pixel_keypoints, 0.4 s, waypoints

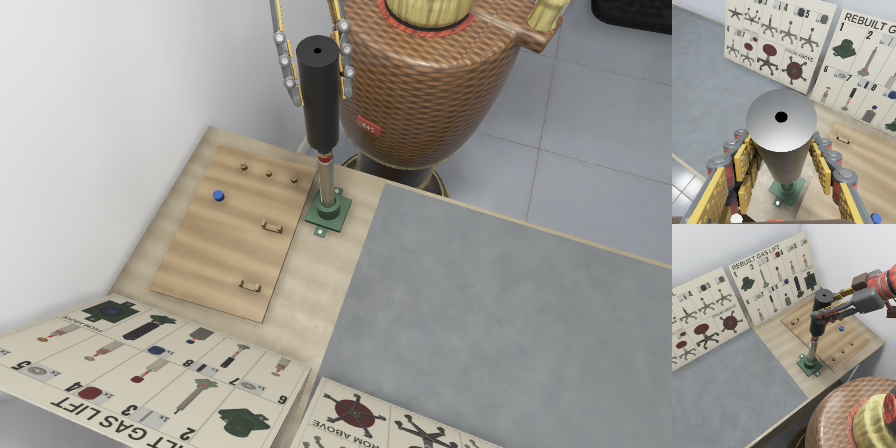R -22 -180 495, 16 90 40, -97 21 -8, 49. Camera 752, -1 -40 -92

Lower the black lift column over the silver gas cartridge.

R472259732504374710468384714
